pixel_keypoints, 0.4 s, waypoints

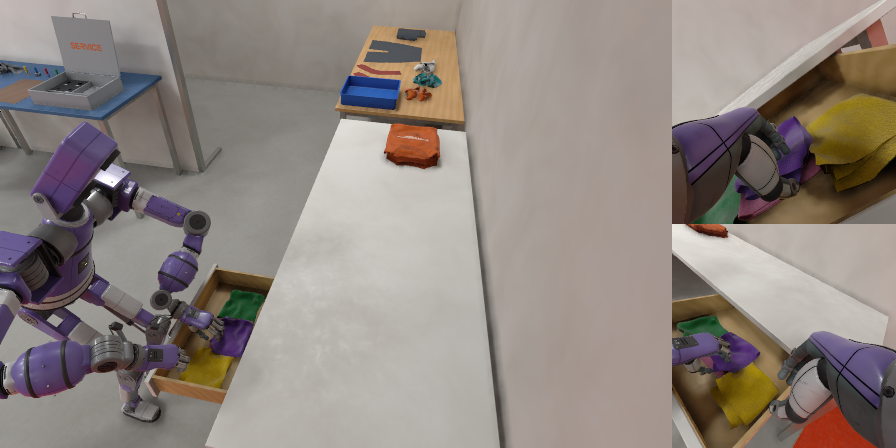R -478 399 1140, -11 55 82, 97 -10 20, 30, tips 15 24 124, 21 69 125, 4 69 125, -13 70 122. L -442 404 1400, 29 76 59, -94 10 33, 36, tips 15 -21 124, 21 -72 125, 4 -72 125, -13 -73 122. Base. Camera 1956, 2 -75 -66

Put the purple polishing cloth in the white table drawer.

R325685500324705499347701501t500499501i500500500m500501500r500500500 L359639505369669506383669504t500500500r500500500 B500500500
